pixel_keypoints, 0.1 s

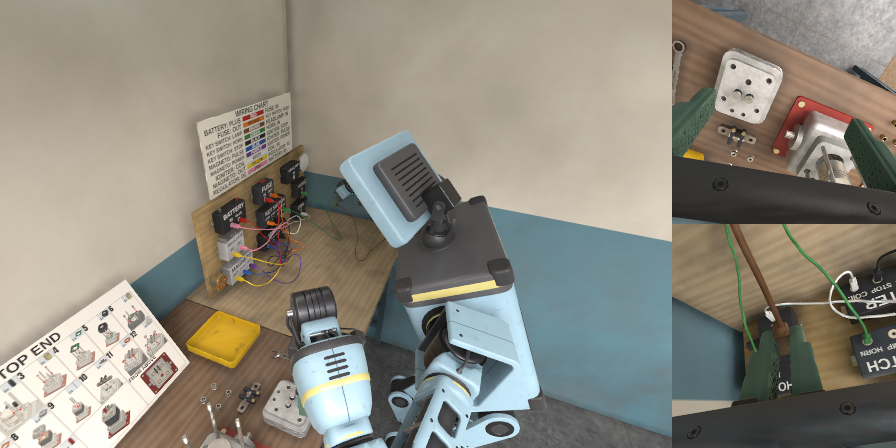R -4 -93 1441, -53 46 71, -60 39 -70, 11. L -48 326 696, -4 86 52, -19 50 -84, 110. Base. Camera 870, 4 -85 -52

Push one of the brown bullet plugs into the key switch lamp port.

R504448490488470482486472488 L476675500 B500500500
